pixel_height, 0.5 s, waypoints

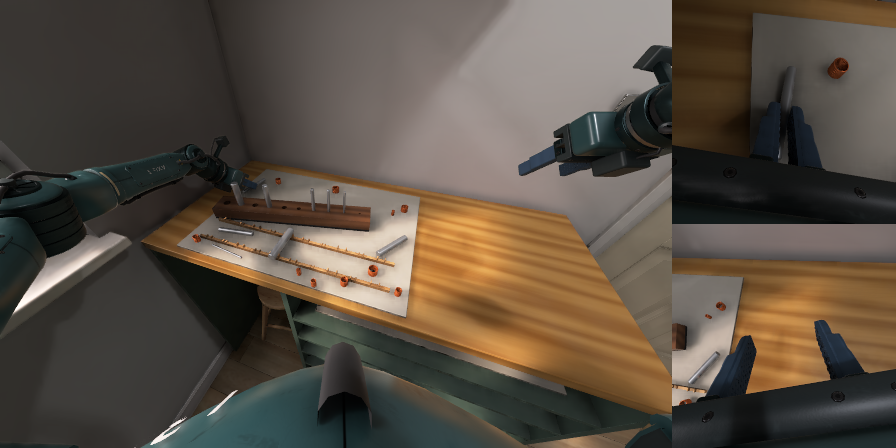R 362 185 349, 2 77 64, 100 -1 -3, 60. L -278 394 630, 35 71 61, 86 0 -51, 10. Base. Head 1 42. Camera 418, 0 67 74, 100 0 0

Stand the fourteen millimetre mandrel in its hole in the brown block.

R547167233501499500500 L259163104527550553491 B500500500
